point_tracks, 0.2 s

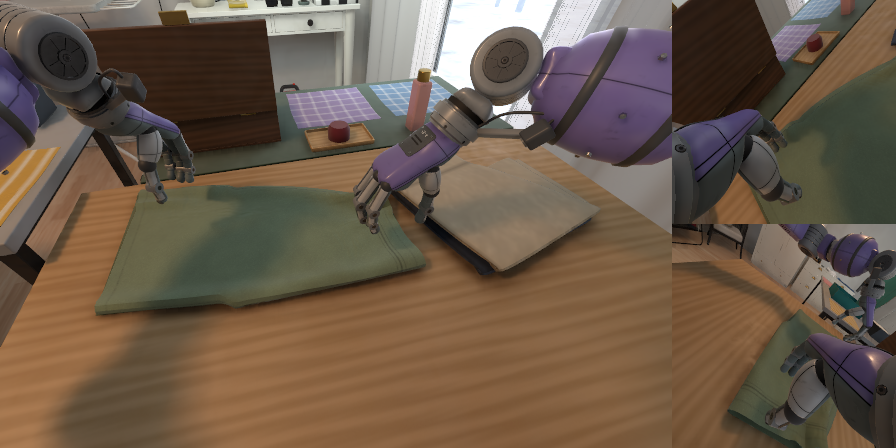R 90 -7 441, 0 71 70, -97 16 -17, 59, tips 15 9 125, 21 82 125, 4 84 125, -13 85 121. L -264 -64 483, 2 84 54, -9 54 -84, 59, tips 15 -11 124, 21 -84 126, 4 -85 125, -13 -86 122. Base. Head -16 45. Camera 384, 0 -71 -71
0: (410.3, 146.7, 0.357)
1: (420.2, 214.3, 0.448)
2: (370.3, 222.9, 0.435)
3: (0.015, 0.009, 0.125)
4: (0.021, 0.082, 0.125)
5: (0.004, 0.084, 0.125)
6: (-0.013, 0.085, 0.121)
10: (146.1, 105.7, 0.418)
11: (158.4, 194.4, 0.450)
12: (185.1, 173.8, 0.516)
13: (0.015, -0.011, 0.124)
14: (0.021, -0.084, 0.126)
15: (0.004, -0.085, 0.125)
16: (-0.013, -0.086, 0.122)
base: (0.000, 0.000, 0.000)
head: (-0.278, 0.785)

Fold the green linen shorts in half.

0: (410.1, 148.6, 0.358)
1: (420.4, 215.7, 0.449)
2: (369.9, 224.4, 0.435)
3: (0.015, 0.010, 0.125)
4: (0.021, 0.084, 0.125)
5: (0.004, 0.085, 0.125)
6: (-0.013, 0.086, 0.121)
10: (166.9, 102.1, 0.414)
11: (173.9, 191.8, 0.447)
12: (204.3, 170.7, 0.513)
13: (0.014, -0.009, 0.124)
14: (0.021, -0.084, 0.125)
15: (0.004, -0.084, 0.125)
16: (-0.013, -0.085, 0.122)
